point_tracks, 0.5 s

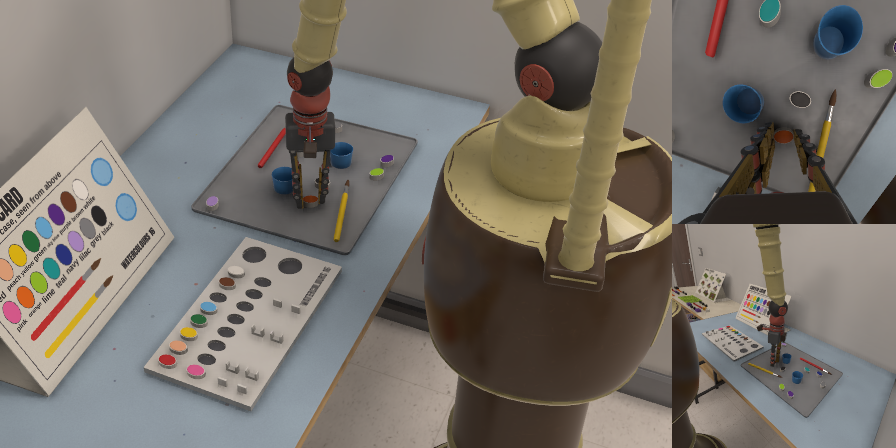R -50 -60 1995, -1 76 65, 100 -3 6, 30. Base. Camera 1284, 1 -76 -65
0: (309.3, 143.1, 1.917)
1: (296.9, 192.8, 1.994)
2: (322.3, 192.1, 1.996)
base: (0.000, 0.000, 0.000)

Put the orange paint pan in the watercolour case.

0: (307.3, 133.2, 1.892)
1: (295.8, 183.9, 1.968)
2: (319.5, 183.2, 1.971)
